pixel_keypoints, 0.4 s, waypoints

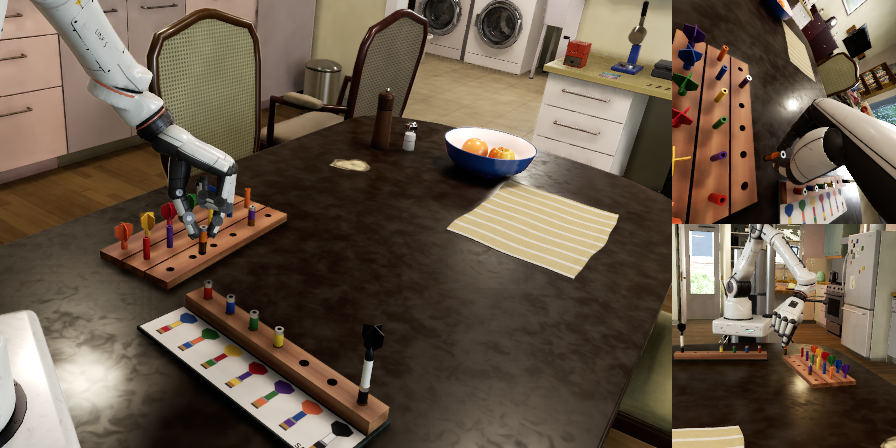R -236 7 1183, -2 97 23, 93 -7 37, 0, tips 21 49 176, 23 79 178, 9 62 93, -14 58 83, -30 58 75. Camera 659, 11 -89 -45

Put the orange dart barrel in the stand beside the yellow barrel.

R395422431391528433400526432t501507498i501493498m500502496r500502497l500500498
